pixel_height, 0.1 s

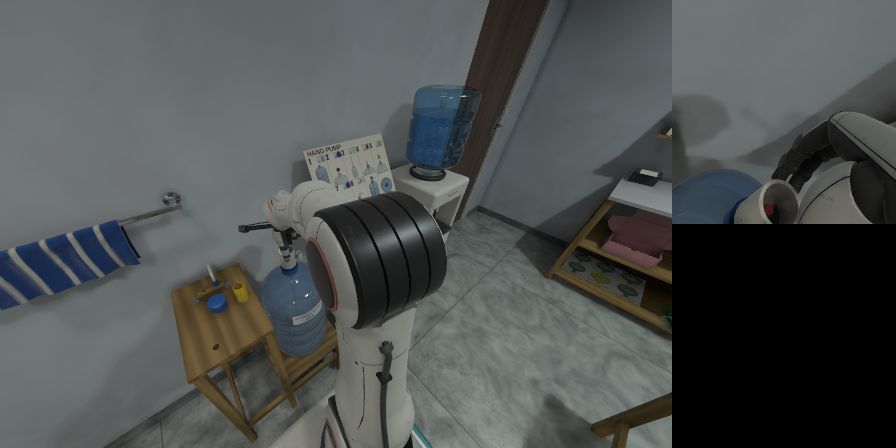R -182 571 609, 0 100 0, -20 0 98, 49, tips 21 32 176, 33 102 178, 9 102 177, -15 61 79, -31 59 72. Base. Camera 698, 0 60 80, 100 0 0

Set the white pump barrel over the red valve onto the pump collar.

R285249127500522499485t503526494i498485497m500489497r500500500l501500500 B500500500
